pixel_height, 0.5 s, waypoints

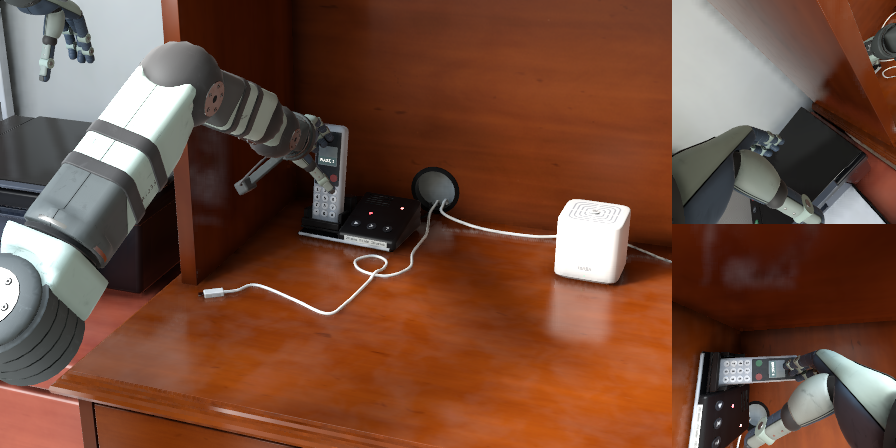R -26 571 1536, 52 76 39, -20 -34 92, 81, tips 13 -9 104, 18 87 105, 3 88 105, -11 88 102. L -365 395 1461, 0 100 0, -36 0 -93, 81, tips 13 10 103, 18 -89 104, 3 -89 105, -11 -90 102. Camera 706, 0 40 92, 100 1 0

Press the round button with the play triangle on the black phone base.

R336170137506538558499t500500500i500500500m500500501r500500500 L065064312500500500500
